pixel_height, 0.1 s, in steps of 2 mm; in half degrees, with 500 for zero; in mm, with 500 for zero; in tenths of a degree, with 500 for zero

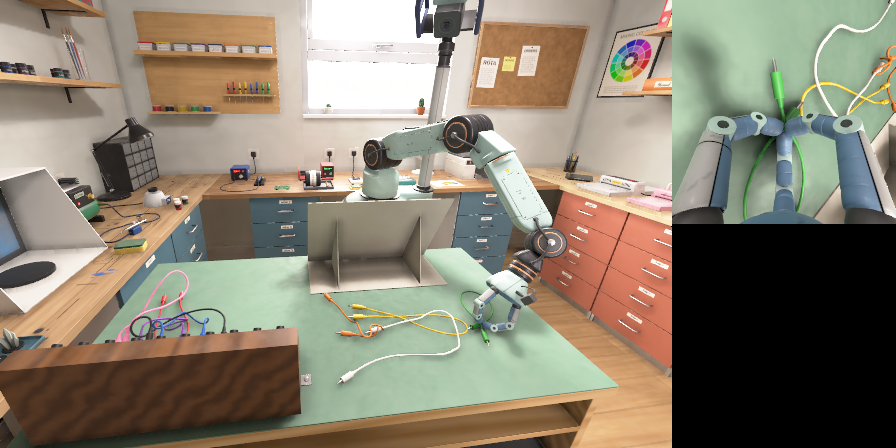R 363 511 607, -58 79 -21, -67 -31 67, 5, tips 0 -10 133, 10 5 131, -9 6 134. Base. Camera 1339, 0 38 93, 100 -1 0

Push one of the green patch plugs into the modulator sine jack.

R478320417500500500495t500506496i494498498m507495494 B500500500
